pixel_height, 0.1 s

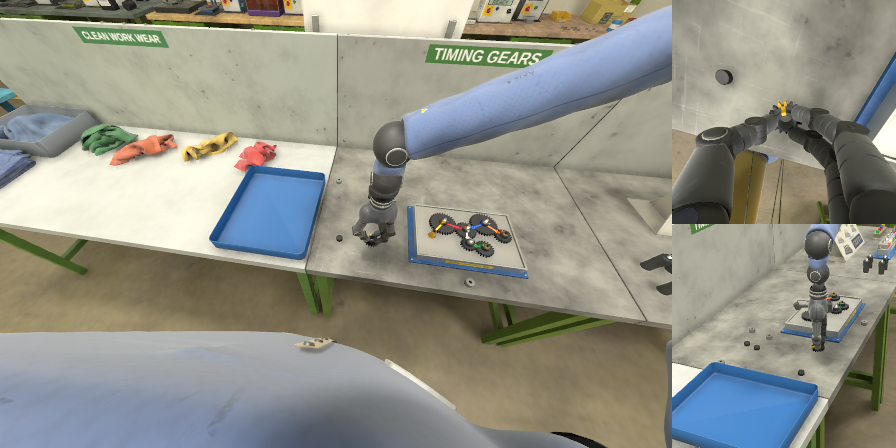R 120 639 406, 0 100 1, 99 0 10, 15, tips 0 -20 176, 15 19 177, -15 17 177. Base. Camera 706, 0 81 58, 100 0 0

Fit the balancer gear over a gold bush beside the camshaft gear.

R386232079500536499485t500529485i500477491m500479491 B500500500
